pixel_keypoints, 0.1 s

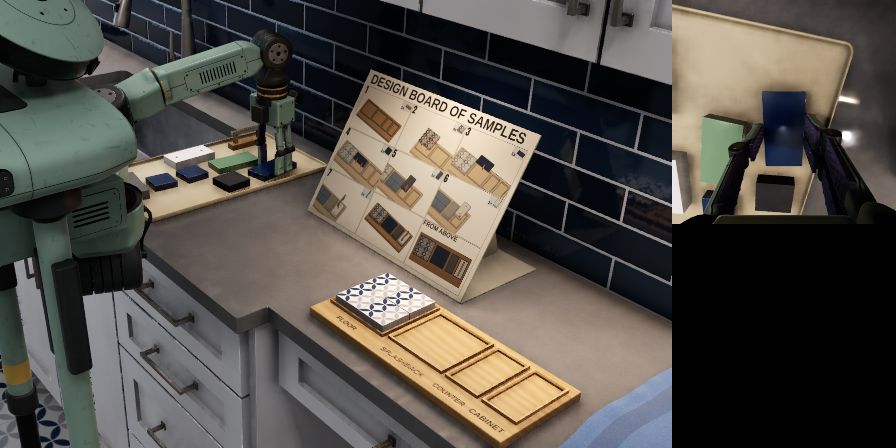R -136 -135 1862, -2 89 46, 76 32 -57, 49. Base. Camera 1681, 3 -89 -46

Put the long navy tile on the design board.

R436323499427396497446407500 B500500500
